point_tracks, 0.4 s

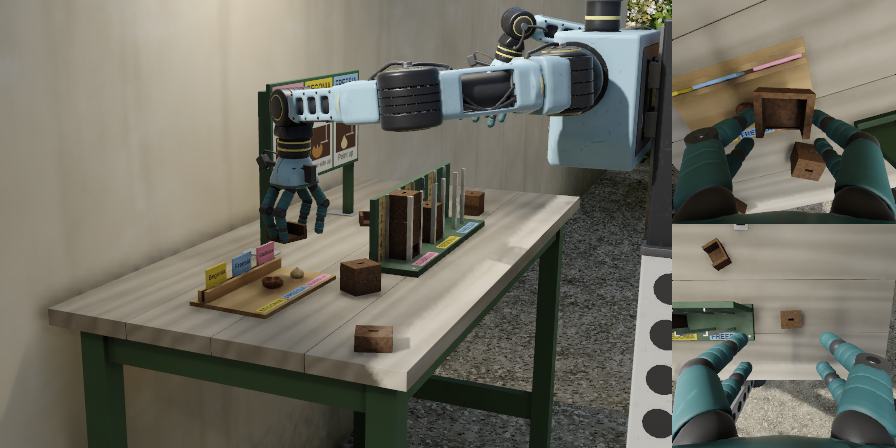R 357 -250 2133, -24 91 34, 42 -22 88, 74, tips 19 -45 131, 19 45 131, -19 45 131, -19 -45 131. L -74 9 1646, 0 97 25, 69 -18 71, 51, tips 18 33 131, 19 -34 131, -19 -43 131, -19 43 131. Base. Camera 498, 0 -97 -24
0: (504.0, 65.9, 2.093)
1: (482.9, 118.1, 2.092)
2: (493.8, 113.6, 2.175)
3: (0.019, -0.045, 0.131)
4: (0.019, 0.045, 0.131)
5: (-0.019, 0.045, 0.131)
6: (-0.019, -0.045, 0.131)
10: (293.1, 162.4, 1.616)
11: (307.6, 224.6, 1.671)
12: (279.1, 231.8, 1.621)
13: (0.018, 0.033, 0.131)
14: (0.019, -0.034, 0.131)
15: (-0.019, -0.043, 0.131)
16: (-0.019, 0.043, 0.131)
base: (0.000, 0.000, 0.000)

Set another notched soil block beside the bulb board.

0: (504.0, 65.9, 2.093)
1: (482.9, 118.1, 2.091)
2: (493.8, 113.5, 2.175)
3: (0.019, -0.046, 0.131)
5: (-0.019, 0.046, 0.131)
10: (271.7, 175.1, 1.550)
11: (274.7, 239.1, 1.607)
12: (269.6, 247.9, 1.552)
13: (0.018, 0.025, 0.130)
14: (0.019, -0.022, 0.129)
16: (-0.019, 0.044, 0.131)
